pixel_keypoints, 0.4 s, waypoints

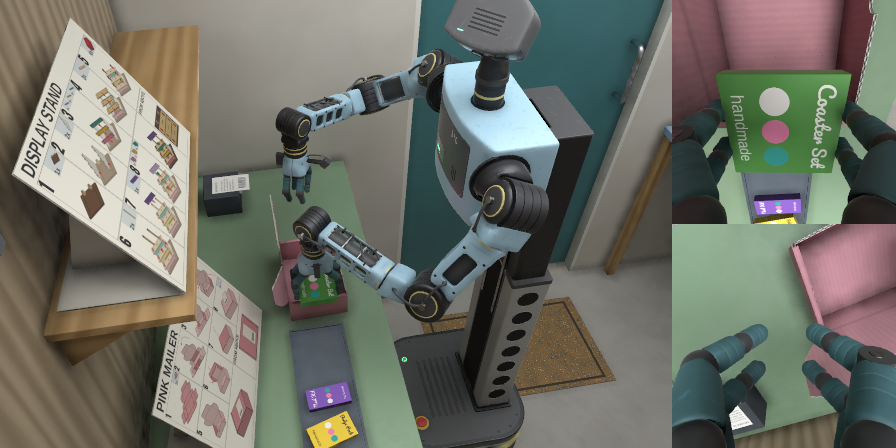R -102 -86 1575, 1 73 69, -21 67 -71, 31, tips 19 -21 131, 19 26 131, -19 25 131, -19 -25 131. L -48 159 1464, 3 71 70, 99 -13 9, 88, tips 18 51 132, 19 -53 132, -19 -52 131, -19 52 132. Base. Camera 2068, -2 -71 -70

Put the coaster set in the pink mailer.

R457390491459438489460451492t500504499i500490499m500491499r500509499 L473519557492561555458569554t500491501i500512501m500518501r500485500 B500500500
